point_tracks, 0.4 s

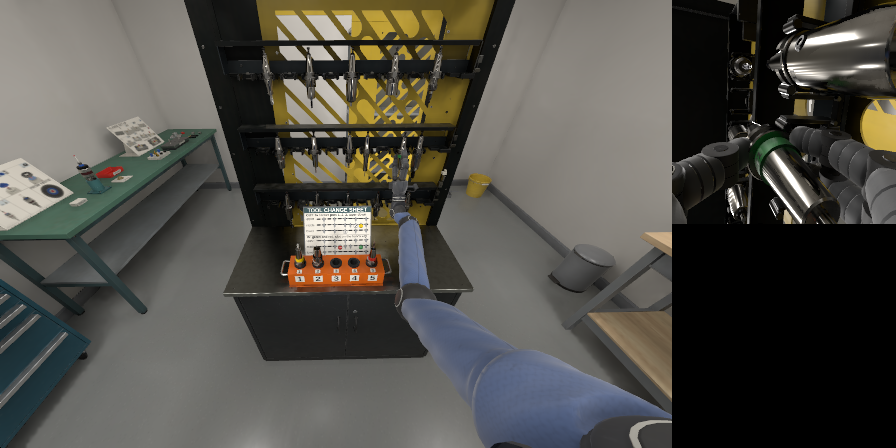R 299 -312 1015, 1 -97 -24, 0 -24 97, 28, tips 0 -36 177, 15 14 174, -15 16 174. Base. Camera 845, 0 -79 -62
0: (398.9, 181.1, 1.043)
1: (402.4, 153.8, 0.991)
2: (399.4, 154.5, 1.038)
3: (0.000, -0.036, 0.177)
4: (0.015, 0.014, 0.174)
5: (-0.015, 0.016, 0.174)
base: (0.000, 0.000, 0.000)

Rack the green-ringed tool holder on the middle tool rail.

0: (398.1, 179.0, 1.055)
1: (400.6, 152.1, 1.014)
2: (398.7, 152.8, 1.046)
3: (0.000, -0.002, 0.166)
4: (0.015, 0.007, 0.172)
5: (-0.015, 0.010, 0.172)
base: (0.000, 0.000, 0.001)
